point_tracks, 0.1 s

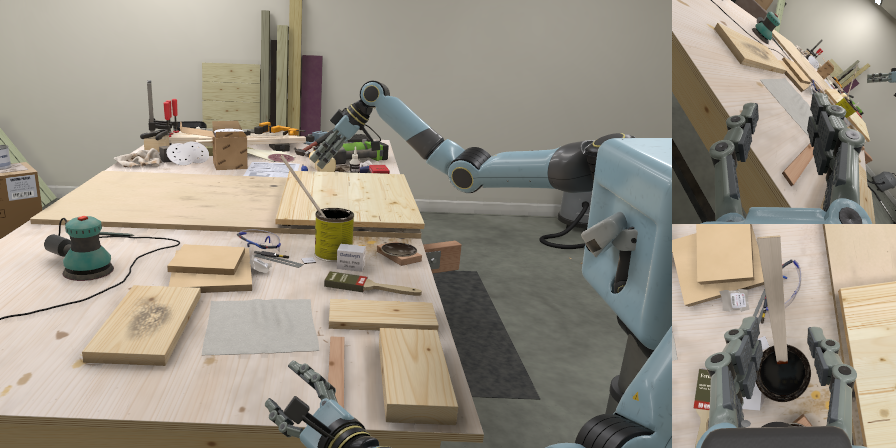R -47 -177 1658, -65 70 31, 9 -33 94, 46. L -72 243 896, -56 -28 78, 65 -73 21, 50. Camera 660, 3 -94 -33
0: (346.6, 125.2, 1.621)
1: (316.4, 161.0, 1.627)
2: (319.2, 155.4, 1.689)
10: (331.4, 432.6, 0.802)
11: (301.6, 369.6, 0.903)
12: (270.1, 407.0, 0.888)

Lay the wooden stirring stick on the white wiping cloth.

0: (344.1, 128.0, 1.622)
1: (313.9, 163.7, 1.628)
2: (316.8, 158.1, 1.690)
10: (331.3, 432.9, 0.802)
11: (301.6, 369.9, 0.903)
12: (270.2, 407.3, 0.889)
